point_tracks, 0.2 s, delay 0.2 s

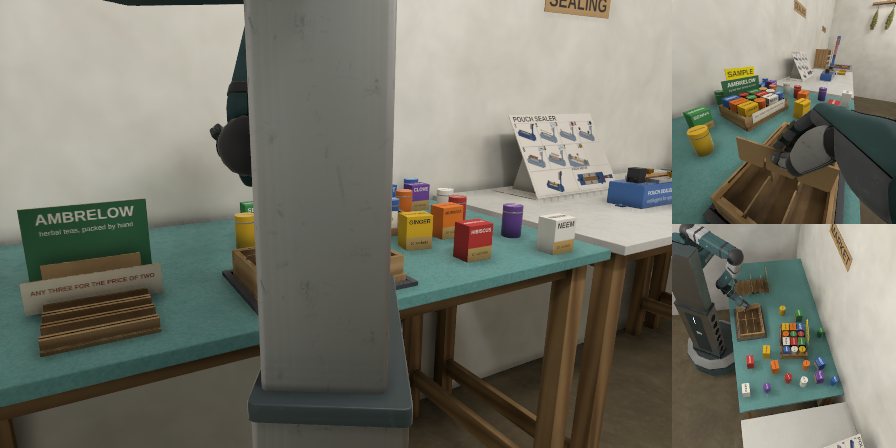R -91 -20 834, -31 58 75, 80 -27 54, 0, tips 16 41 123, 22 56 125, 4 55 124. Base. Camera 322, 0 -97 -25
0: (299.9, 164.3, 0.743)
1: (276.6, 212.8, 0.828)
2: (286.6, 209.8, 0.839)
3: (0.016, 0.041, 0.123)
4: (0.022, 0.056, 0.125)
5: (0.004, 0.055, 0.124)
base: (0.000, 0.000, 0.000)

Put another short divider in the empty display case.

0: (300.0, 164.4, 0.743)
1: (276.5, 212.8, 0.828)
2: (286.6, 209.9, 0.839)
3: (0.016, 0.047, 0.121)
4: (0.021, 0.053, 0.123)
5: (0.005, 0.052, 0.123)
base: (0.038, -0.002, -0.126)
